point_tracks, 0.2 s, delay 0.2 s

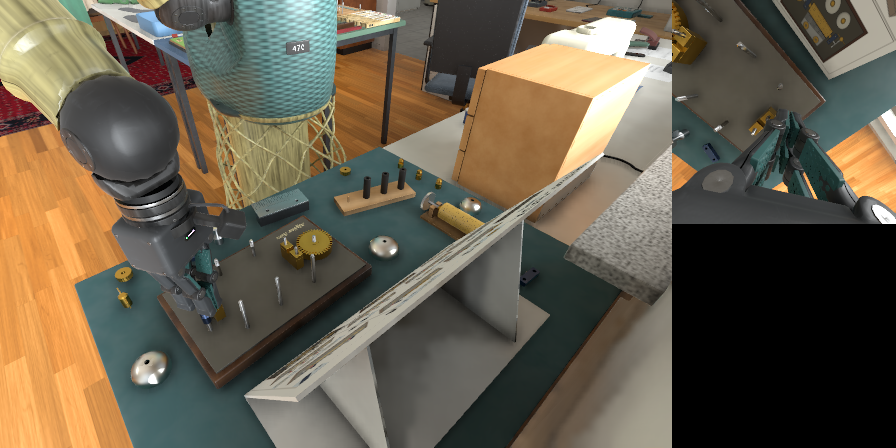R -177 94 458, 2 76 65, -30 63 -72, 1. Base. Camera 470, -1 -76 -65
0: (165.6, 226.2, 0.379)
1: (201.3, 290.5, 0.465)
2: (191.7, 303.4, 0.450)
base: (0.000, 0.000, 0.000)

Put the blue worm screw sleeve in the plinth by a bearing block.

0: (168.3, 233.3, 0.386)
1: (203.0, 295.9, 0.471)
2: (194.1, 308.0, 0.457)
